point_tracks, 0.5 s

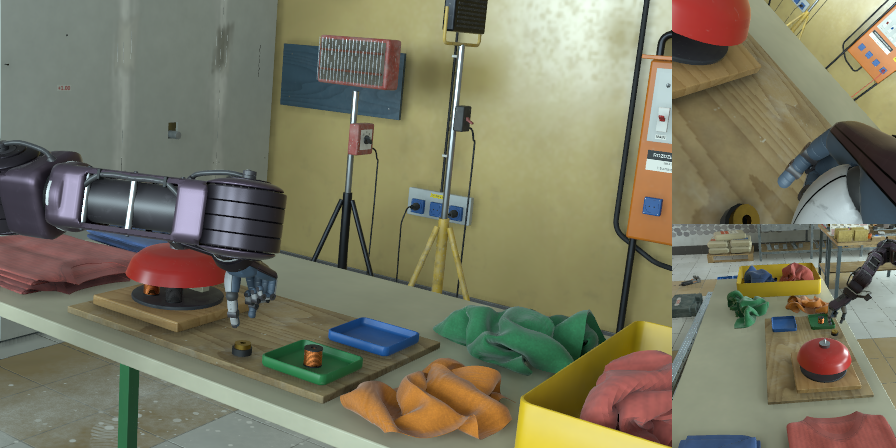R -142 141 1388, -5 97 24, 43 -19 88, 23, tips 13 15 104, 13 63 105, 5 37 62, -9 33 55, -18 34 49. Base. Camera 505, 7 -98 -20
0: (245.4, 239.6, 1.359)
1: (235.8, 318.4, 1.369)
2: (250.2, 310.6, 1.406)
3: (0.013, 0.015, 0.104)
4: (0.013, 0.063, 0.105)
5: (0.005, 0.037, 0.062)
6: (-0.009, 0.033, 0.055)
7: (-0.018, 0.034, 0.049)
base: (0.000, 0.000, 0.000)

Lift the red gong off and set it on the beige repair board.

0: (246.1, 233.3, 1.357)
1: (236.1, 312.4, 1.367)
2: (251.2, 304.4, 1.406)
3: (0.013, 0.012, 0.105)
4: (0.013, 0.068, 0.106)
5: (0.005, 0.037, 0.067)
6: (-0.009, 0.034, 0.055)
